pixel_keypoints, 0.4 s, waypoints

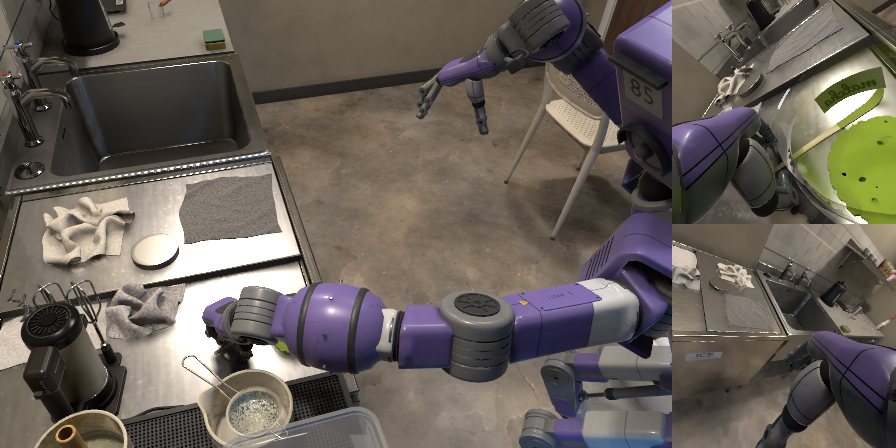R 211 -189 996, 0 75 67, -87 -33 37, 96, tips 15 -12 123, 21 106 124, 4 106 125, -13 107 122. L -176 209 954, -8 75 66, 63 55 -55, 10, tips 17 -30 106, 18 -65 107, 6 -43 74, -10 -40 66. Camera 787, 0 -75 -67

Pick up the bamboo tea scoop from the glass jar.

R625250500 L396611502402686503395672500t500496501i500504501m500500501r500500500
